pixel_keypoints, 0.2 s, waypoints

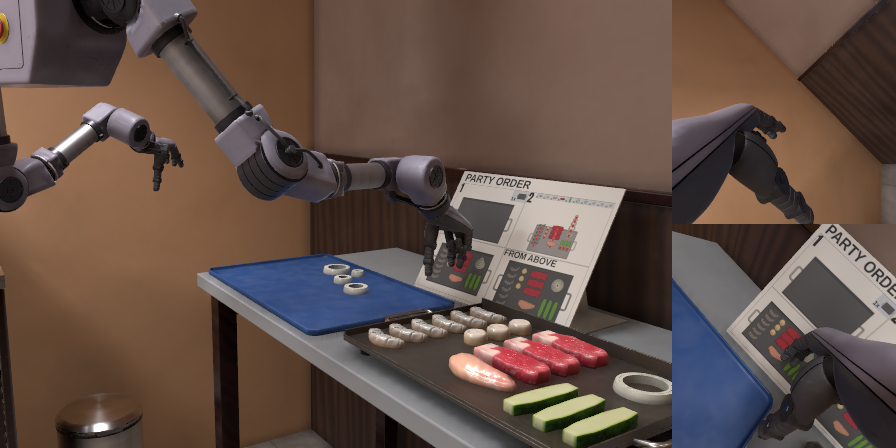R 221 86 1367, 0 99 17, 68 -12 72, 84, tips 15 -3 125, 25 96 126, 5 96 125, -11 40 66, -27 37 60. L -444 -131 1731, -3 78 62, -27 59 -76, 96, tips 15 12 123, 26 -105 124, 5 -106 125, -16 -106 122, -40 -102 103. Base. Camera 1261, 0 -98 -17

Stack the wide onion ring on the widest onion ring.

R607475499t500500500i500499500m500500500r500500499l500500500 L325366499321443499341407499 B510549526
